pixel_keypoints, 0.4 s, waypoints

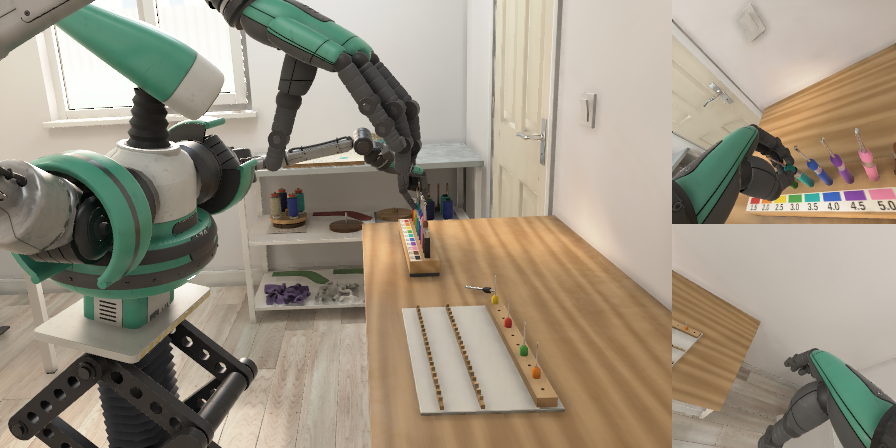R 2 -58 511, 6 96 28, 97 1 -24, 96, tips 15 -12 123, 21 106 124, 4 106 125, -13 107 122, -28 104 102. L 212 -52 1557, 22 94 26, -92 29 -25, 1, tips 15 -39 123, 24 -58 126, 6 -51 125, -10 -43 56, -22 -42 51. Base. Camera 522, -5 -96 -28

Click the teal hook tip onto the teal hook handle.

R495180501440401501570398501 L574405499578473501582470500t503487495i497516493m500500500r500500500l500500500 B500500500
